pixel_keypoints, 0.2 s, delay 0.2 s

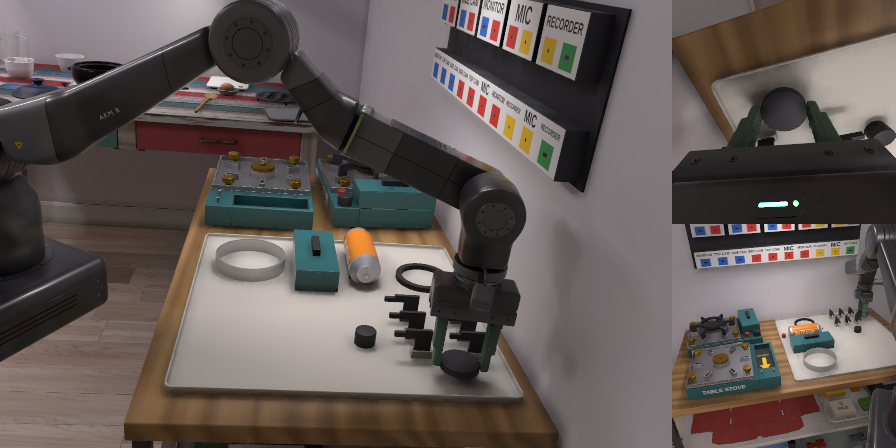R 174 187 883, -10 92 39, -99 -12 4, 55. Base. Camera 532, 10 -92 -39

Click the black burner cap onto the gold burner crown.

R616483531625602530579594529 B500500500
